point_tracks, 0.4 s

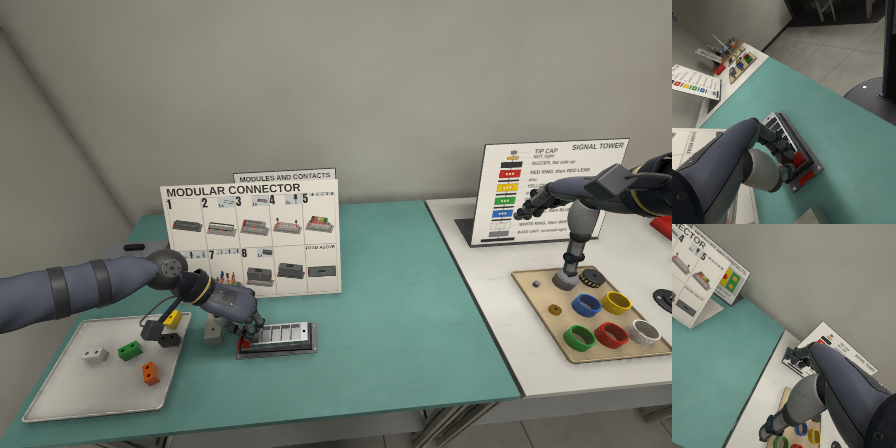R 326 22 444, 0 73 68, -10 -68 73, 96, tips 15 -12 123, 21 106 124, 4 106 125, -13 107 122, -28 104 102. L -202 238 624, 0 73 68, -100 -4 4, 4, tips 16 -37 123, 24 -55 125, 6 -57 125, -11 -43 56, -22 -42 51. Base. Head -6 43. Camera 655, 0 -73 -68
0: (591.0, 171.4, 0.362)
1: (569.9, 266.5, 0.401)
2: (522.2, 213.0, 0.486)
3: (0.015, -0.012, 0.123)
4: (0.021, 0.106, 0.124)
5: (0.004, 0.106, 0.125)
6: (-0.013, 0.107, 0.122)
7: (-0.028, 0.104, 0.102)
10: (229.6, 301.5, 0.543)
11: (237.9, 331.0, 0.625)
12: (248.7, 331.5, 0.624)
13: (0.016, -0.037, 0.123)
14: (0.024, -0.055, 0.125)
15: (0.006, -0.057, 0.125)
16: (-0.011, -0.043, 0.056)
17: (-0.022, -0.042, 0.051)
base: (0.000, 0.000, 0.000)
head: (-0.102, 0.748)

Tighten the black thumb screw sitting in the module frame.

0: (590.6, 171.6, 0.363)
1: (569.7, 266.4, 0.402)
2: (522.0, 213.1, 0.487)
10: (230.5, 300.1, 0.545)
11: (241.7, 327.0, 0.631)
12: (246.0, 333.6, 0.620)
13: (0.012, -0.047, 0.120)
14: (0.022, -0.048, 0.123)
15: (0.006, -0.051, 0.123)
16: (-0.010, -0.043, 0.056)
17: (-0.021, -0.041, 0.051)
